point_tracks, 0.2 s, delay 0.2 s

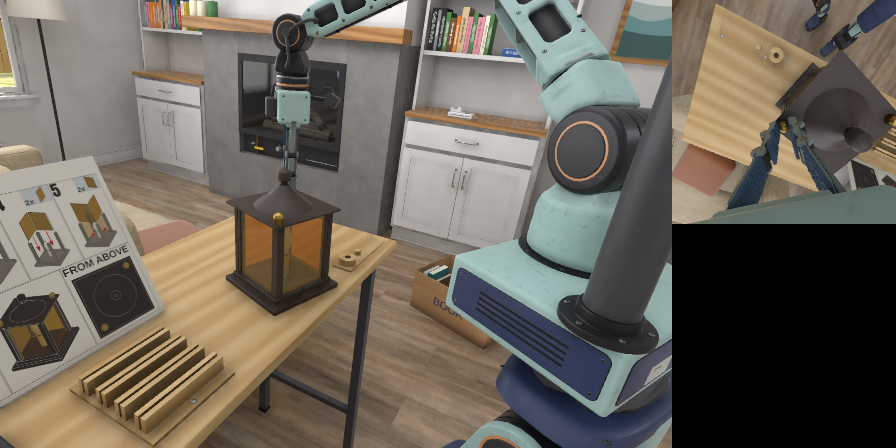R -99 -98 893, -7 91 40, 20 41 -89, 18. Base. Camera 1277, 8 -92 -39
0: (290.3, 119.9, 0.845)
1: (287.8, 174.3, 0.910)
2: (289.6, 179.7, 0.877)
base: (0.000, 0.000, 0.000)

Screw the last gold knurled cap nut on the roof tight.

0: (290.4, 119.9, 0.845)
1: (287.5, 173.6, 0.915)
2: (289.9, 180.5, 0.872)
